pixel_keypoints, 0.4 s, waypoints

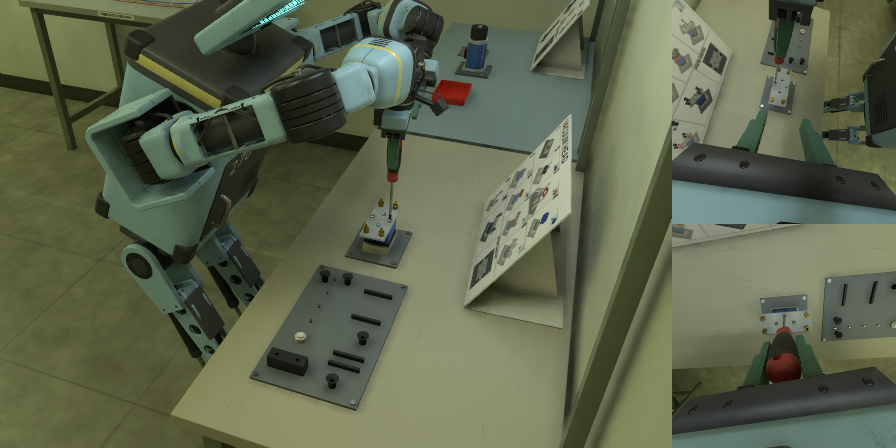R 120 -136 1288, -1 81 58, -20 57 -80, 33. L 151 -255 1406, -24 97 -8, -94 -21 28, 46. Base. Camera 856, 1 -82 -57

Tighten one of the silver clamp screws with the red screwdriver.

R562325503562403490553405517 L577256500 B500500500
